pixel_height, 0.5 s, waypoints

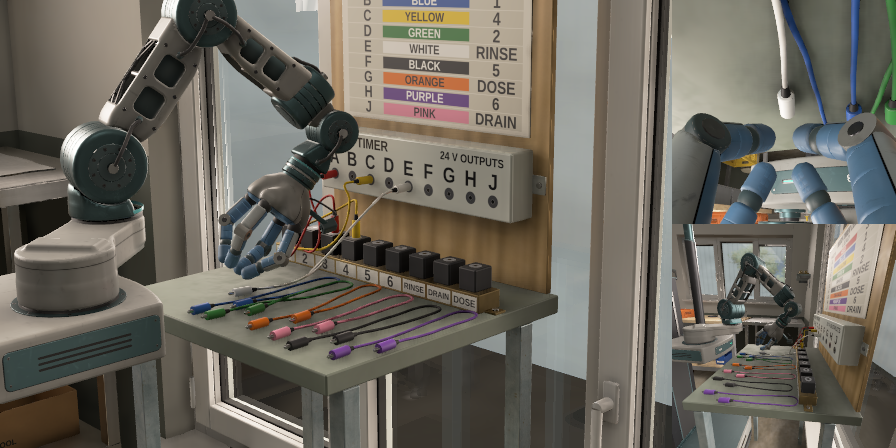R -167 466 1735, -59 76 -26, -20 -46 -87, 27, tips 0 -23 158, 23 0 158, 0 23 157, -22 0 157. Base. Camera 523, -1 23 97, 100 2 0

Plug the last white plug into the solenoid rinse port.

R244278026494492511501t500500499i501500500m500500500r500500500 B500500500
